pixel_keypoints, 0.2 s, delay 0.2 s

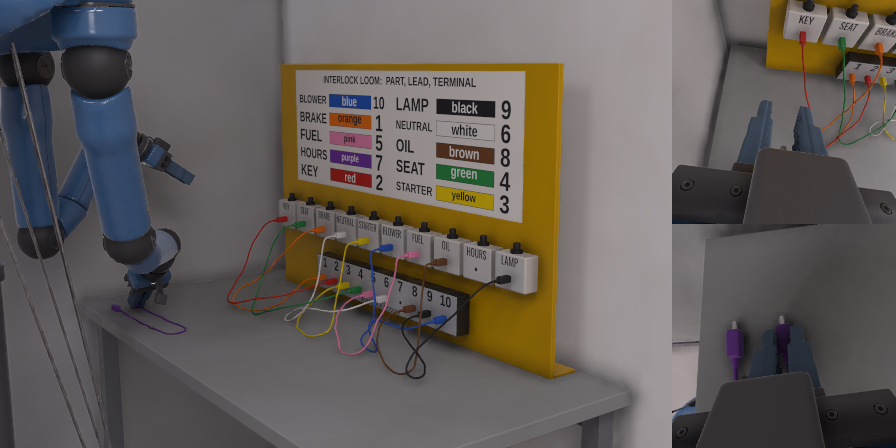R -487 188 2196, -43 63 65, 77 -13 63, 13. L -371 -115 2220, 73 48 49, 48 15 -86, 24. Base. Camera 596, -2 -98 -18

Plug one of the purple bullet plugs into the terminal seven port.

R317556496299602498306600494 L310391500 B500500500
